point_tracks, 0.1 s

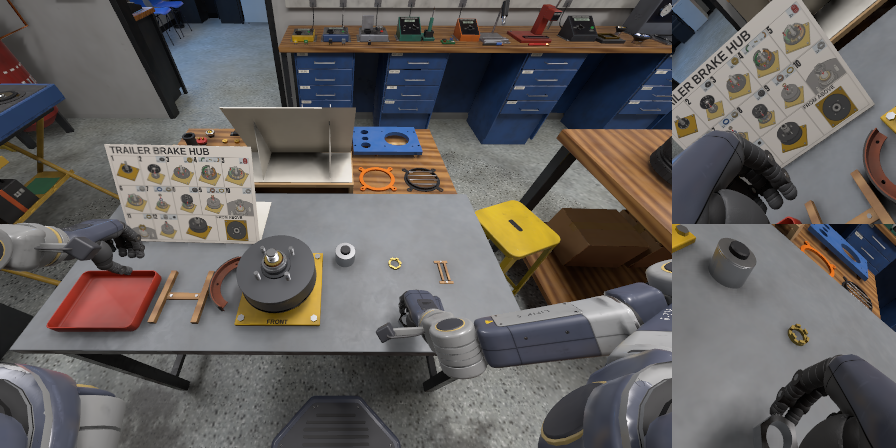R 174 232 621, 0 64 76, 4 -76 64, 31, tips 15 24 124, 24 69 126, 7 70 125, -9 40 58, -21 40 53. L -411 74 512, -1 64 77, 0 77 -64, 22, tips 15 -28 124, 21 -65 126, 4 -66 125, -13 -66 122, -28 -68 109. Base. Head 0 50. Camera 678, 0 -64 -77
0: (418.9, 297.7, 0.529)
1: (408.0, 329.3, 0.605)
2: (405.0, 308.3, 0.638)
3: (0.015, 0.024, 0.124)
4: (0.024, 0.069, 0.126)
5: (0.007, 0.070, 0.125)
6: (-0.009, 0.040, 0.058)
7: (-0.021, 0.040, 0.053)
10: (85.5, 221.0, 0.420)
11: (124.3, 269.1, 0.499)
12: (135.2, 251.1, 0.526)
13: (0.015, -0.028, 0.124)
14: (0.021, -0.065, 0.126)
15: (0.004, -0.066, 0.125)
16: (-0.013, -0.066, 0.122)
17: (-0.028, -0.068, 0.109)
base: (0.000, 0.000, 0.000)
head: (-0.001, 0.871)

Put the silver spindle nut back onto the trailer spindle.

0: (418.4, 297.0, 0.529)
1: (407.0, 325.4, 0.609)
2: (404.9, 310.6, 0.632)
3: (0.016, 0.036, 0.121)
4: (0.023, 0.063, 0.124)
5: (0.006, 0.063, 0.123)
6: (-0.009, 0.041, 0.058)
7: (-0.021, 0.041, 0.052)
10: (85.4, 221.1, 0.420)
11: (124.4, 269.2, 0.499)
12: (135.2, 251.2, 0.526)
13: (0.015, -0.028, 0.125)
15: (0.004, -0.066, 0.126)
